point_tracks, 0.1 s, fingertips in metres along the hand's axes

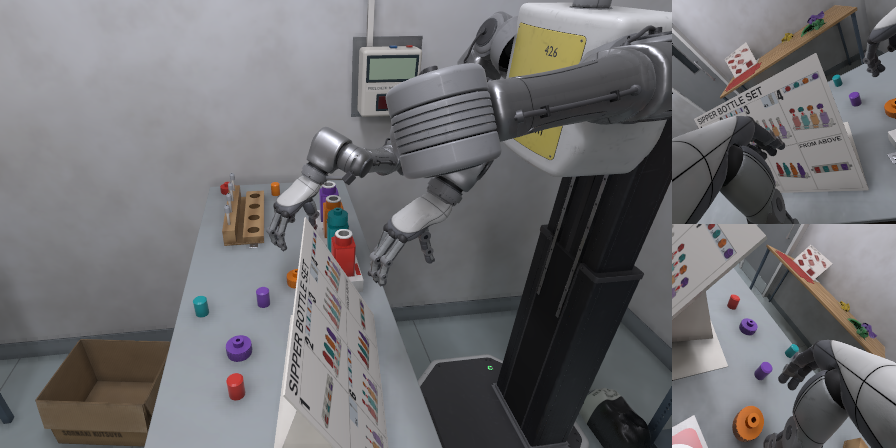R -95 34 1042, 0 85 53, -83 29 -47, 65, tips 12 11 134, 26 92 135, 7 92 135, -11 43 71. L 127 76 830, 0 86 51, 89 -23 40, 104, tips 9 10 133, 25 -112 135, 6 -113 135, -11 -113 131. Base. Camera 696, 1 -86 -51
0: (293.4, 193.2, 0.979)
1: (310.9, 231.8, 1.062)
2: (280.3, 242.6, 1.022)
3 thumb: (0.012, 0.011, 0.134)
4 index: (0.026, 0.092, 0.135)
5 middle: (0.007, 0.092, 0.135)
6 ring: (-0.011, 0.043, 0.071)
10: (406.7, 208.0, 0.769)
11: (426.9, 254.3, 0.854)
12: (373.8, 271.5, 0.805)
13 thumb: (0.009, 0.010, 0.133)
14 index: (0.025, -0.112, 0.135)
15 middle: (0.006, -0.113, 0.135)
16 ring: (-0.011, -0.113, 0.131)
base: (0.000, 0.000, 0.000)

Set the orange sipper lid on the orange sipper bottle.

0: (293.0, 208.5, 1.000)
1: (306.4, 243.8, 1.090)
2: (283.1, 259.0, 1.032)
3 thumb: (0.012, 0.010, 0.134)
4 index: (0.025, 0.092, 0.135)
5 middle: (0.007, 0.091, 0.135)
10: (406.4, 208.0, 0.769)
11: (426.7, 254.3, 0.855)
12: (373.6, 271.6, 0.806)
